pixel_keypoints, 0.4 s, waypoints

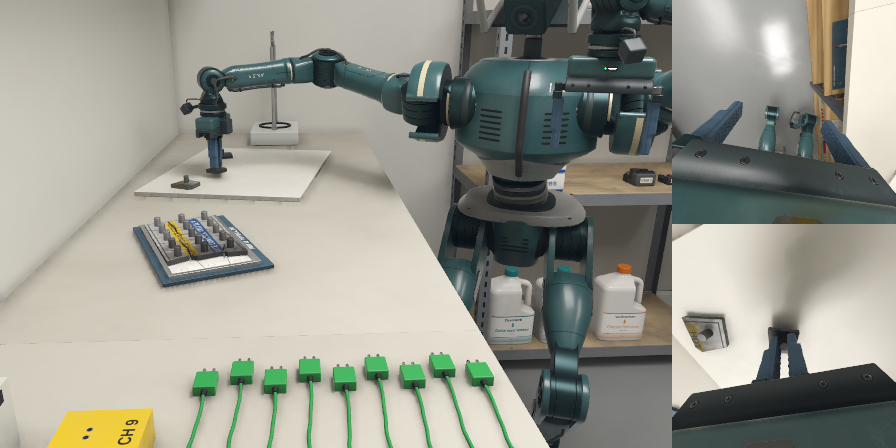R -309 -158 1560, 0 95 32, 25 -31 92, 11. L 383 -118 882, 0 95 31, -94 -11 33, 110. Base. Camera 391, 0 -95 -31

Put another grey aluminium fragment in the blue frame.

R377324477378397481382395475 L772251500 B500500500
